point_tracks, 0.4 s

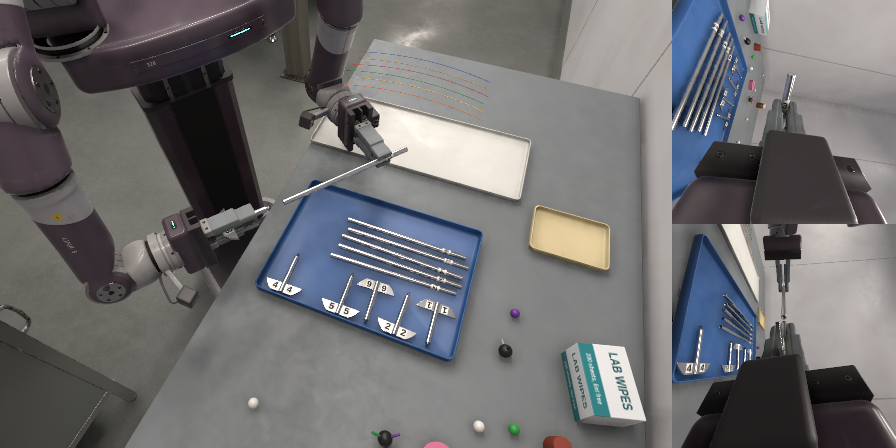R -143 -11 668, 87 -40 27, -6 -65 -76, 9. L 82 -123 742, 48 74 -47, 1 -54 -84, 9. Base. Camera 717, 0 -56 -83
0: (175.7, 246.8, 0.636)
1: (249.5, 222.0, 0.679)
2: (245.5, 210.1, 0.657)
10: (347.5, 114.4, 0.798)
11: (381.1, 149.7, 0.729)
12: (379.4, 160.6, 0.754)
base: (0.000, 0.000, 0.000)

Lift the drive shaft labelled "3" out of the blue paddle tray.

0: (177.6, 246.2, 0.636)
1: (250.5, 219.4, 0.676)
2: (247.7, 211.4, 0.661)
10: (347.3, 114.2, 0.798)
11: (380.7, 151.1, 0.733)
12: (379.5, 158.6, 0.750)
